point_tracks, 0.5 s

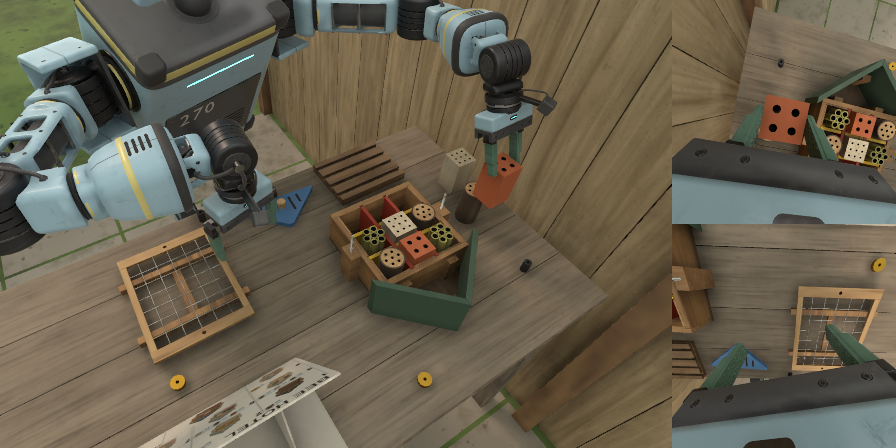R -166 20 820, -3 63 78, -69 55 -47, 110. L 348 -124 917, 19 84 51, -84 40 -35, 55. Base. Camera 1651, 2 -63 -77
0: (236.5, 189.6, 0.727)
1: (272.2, 215.0, 0.851)
2: (217.6, 254.5, 0.789)
10: (502.7, 107.4, 0.855)
11: (489.3, 170.0, 0.904)
12: (514.9, 157.1, 0.930)
base: (0.000, 0.000, 0.000)

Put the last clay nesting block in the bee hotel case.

0: (236.1, 189.2, 0.727)
1: (271.9, 214.7, 0.851)
2: (217.2, 254.2, 0.789)
10: (449.8, 80.4, 0.857)
11: (440.7, 143.6, 0.906)
12: (464.7, 133.3, 0.929)
